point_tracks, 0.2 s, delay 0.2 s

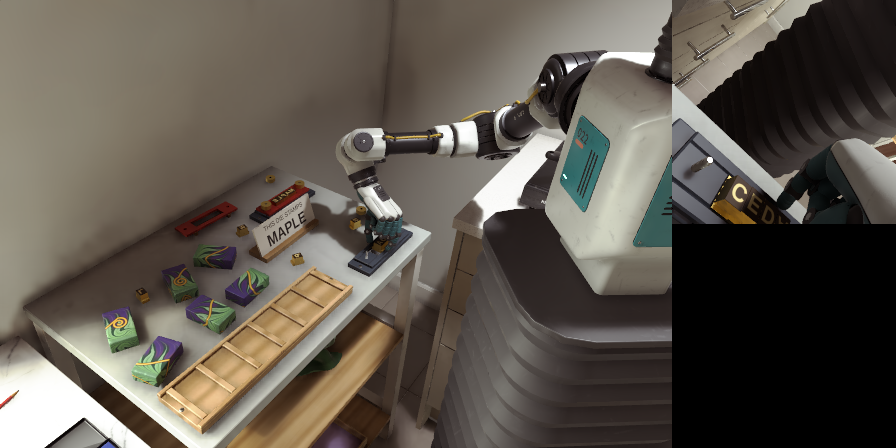R 102 42 1263, -15 90 40, 80 35 -49, 22, tips 15 21 124, 15 71 126, 7 44 69, -10 40 60, -22 39 55. Base. Camera 1654, 4 -82 -58
0: (388.5, 193.2, 1.215)
1: (371.4, 237.5, 1.274)
2: (386.4, 244.0, 1.253)
3: (0.015, 0.021, 0.124)
4: (0.015, 0.071, 0.126)
5: (0.007, 0.044, 0.069)
6: (-0.010, 0.040, 0.060)
7: (-0.022, 0.039, 0.055)
base: (0.000, 0.000, 0.000)

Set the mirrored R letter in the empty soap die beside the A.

0: (382.8, 176.2, 1.190)
1: (364.9, 220.8, 1.253)
2: (377.3, 228.3, 1.229)
3: (0.015, 0.022, 0.124)
5: (0.006, 0.043, 0.073)
6: (-0.010, 0.040, 0.065)
7: (-0.021, 0.039, 0.058)
